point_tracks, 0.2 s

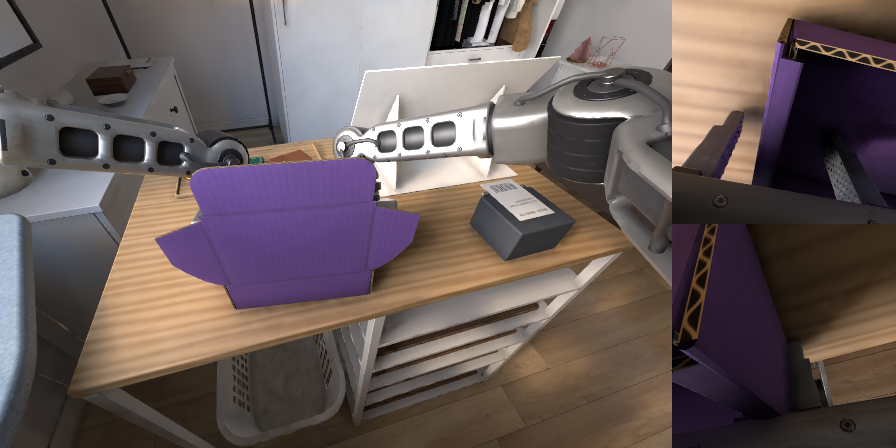R 50 82 492, 8 98 18, 99 -9 9, 10. L -156 83 497, 0 84 54, 99 -7 10, 69. Base. Head -8 44. Camera 1241, 0 -72 -69
0: (359.5, 201.1, 0.471)
1: (355.4, 271.2, 0.491)
2: (372.2, 269.3, 0.494)
10: (231.8, 211.4, 0.432)
11: (271.5, 268.7, 0.502)
12: (219.0, 272.9, 0.493)
base: (0.000, 0.000, 0.000)
head: (-0.140, 0.768)

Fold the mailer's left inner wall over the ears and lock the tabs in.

0: (358.7, 210.2, 0.487)
1: (354.8, 278.4, 0.503)
2: (370.4, 276.8, 0.506)
10: (234.4, 216.7, 0.442)
11: (271.2, 273.7, 0.510)
12: (219.1, 277.0, 0.499)
base: (0.000, 0.000, 0.001)
head: (-0.140, 0.767)
